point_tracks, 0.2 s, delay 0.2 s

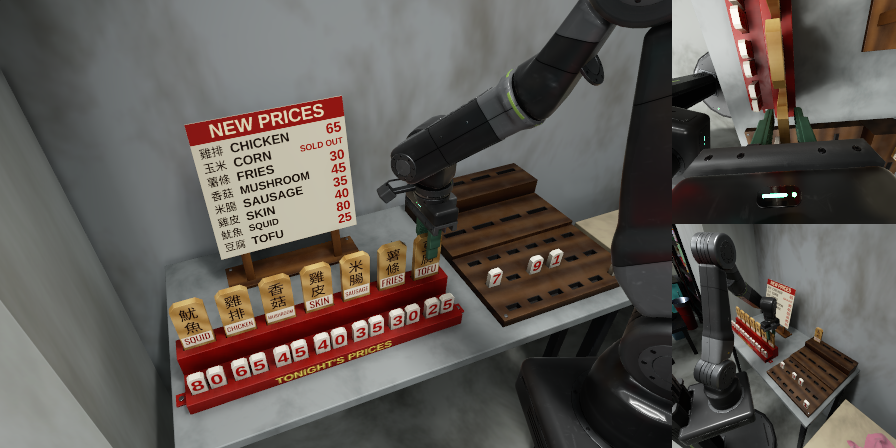R 177 44 853, 6 79 61, -33 -56 76, 28. Base. Camera 685, -5 -79 -61
0: (430.6, 194.3, 0.780)
1: (432.0, 253.0, 0.835)
2: (419.9, 238.3, 0.871)
base: (0.000, 0.000, 0.000)

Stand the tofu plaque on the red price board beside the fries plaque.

0: (435.8, 170.1, 0.745)
1: (436.8, 233.1, 0.799)
2: (424.0, 218.6, 0.836)
